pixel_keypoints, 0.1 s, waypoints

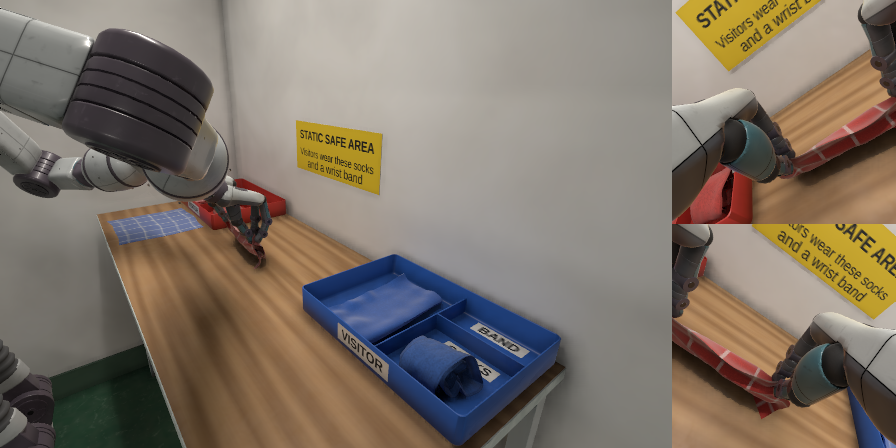R -220 30 983, 13 88 46, 76 -39 51, 0, tips 22 47 154, 32 63 155, 6 59 154. L -332 -29 1129, 16 88 45, -82 37 -44, 0, tips 20 -47 154, 30 -62 155, 5 -60 154. Base. Camera 477, 1 -93 -36

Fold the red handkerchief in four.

R409446498414511492420508493t504535484i497478490m501491495 L383423497389480493395477494t506463484i498523489m501510495 B500500500
